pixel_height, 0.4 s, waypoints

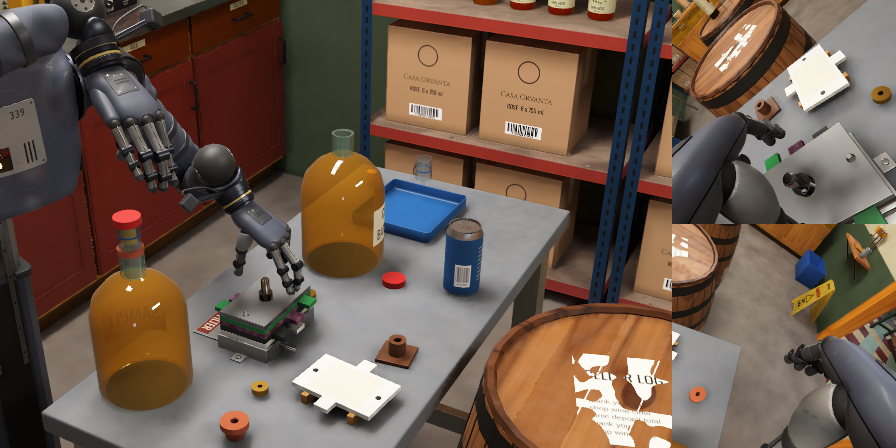R -262 528 1155, 0 100 0, 68 0 -73, 96, tips 15 -12 123, 21 106 124, 4 106 125, -13 107 122, -28 104 102. L -127 868 1416, 2 100 0, -87 2 50, 96, tips 15 12 123, 24 -105 124, 6 -106 125, -10 -40 66, -22 -39 59. Camera 987, 0 47 88, 100 0 0

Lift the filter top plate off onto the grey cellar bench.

R144165459 L265295080500499500500t500500500i500500500m500500500r500500499l500500500
